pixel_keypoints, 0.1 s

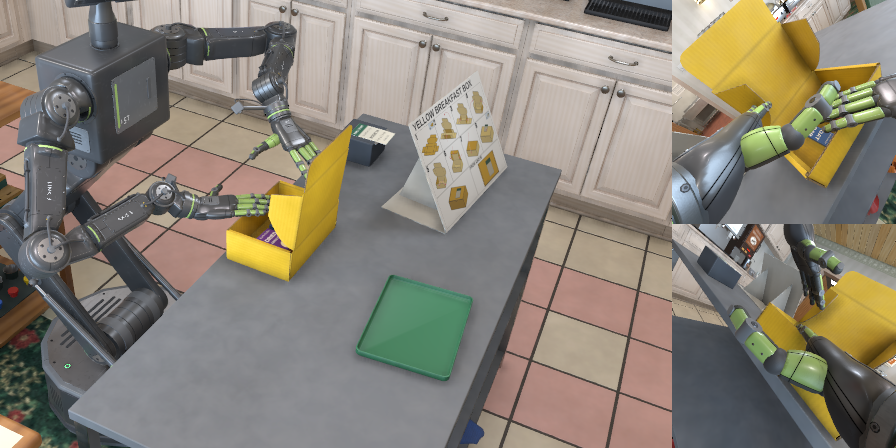R -235 10 1878, 44 66 61, 87 -48 -11, 92, tips 116 43 47, 29 146 94, 4 153 102, -17 146 97, -35 127 80. L -116 -125 1898, 1 89 46, -60 -36 71, 95, tips 116 -43 47, 27 -146 94, -6 -161 90, -18 -146 96, -39 -123 85. Base. Camera 1946, 8 -81 -58

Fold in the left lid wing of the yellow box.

R380462504387524503421498505t500500500i506492509m500500500r500499501l500501499 L439344512429400511452420514t500500500i500502502m514504507r500501501l499500500 B500500500
